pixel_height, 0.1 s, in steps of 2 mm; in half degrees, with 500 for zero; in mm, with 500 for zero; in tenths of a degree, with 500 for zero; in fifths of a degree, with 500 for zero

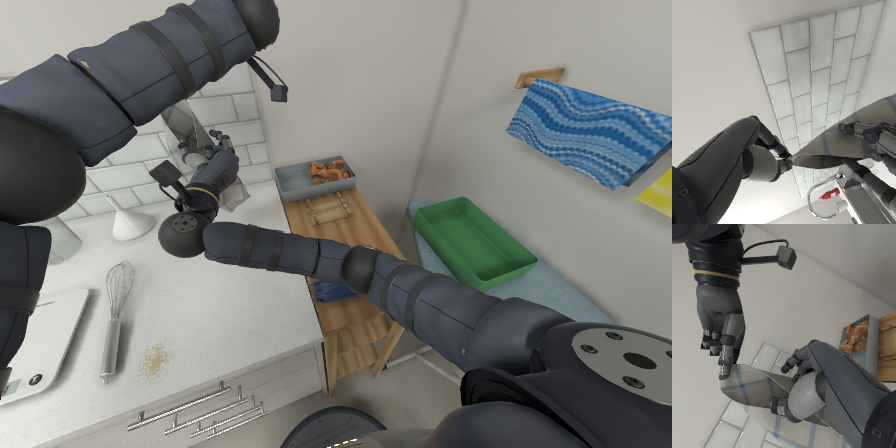R -275 222 458, -62 -22 75, 77 0 64, 25, tips 15 19 124, 15 74 126, 6 44 74, -10 40 66, -22 39 60. L -303 133 478, -86 44 -24, 27 -1 -96, 0, tips 13 -41 125, 17 -51 125, 6 -45 63, -10 -43 56, -22 -42 51. Base. Head -20 46. Camera 1442, 0 72 70, 100 0 0

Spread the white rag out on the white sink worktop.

R201138610500500500494t500506500i500493500m500500500r500500500l500500500 L169086655t505475489i504524488m500500500r500500500l501501501
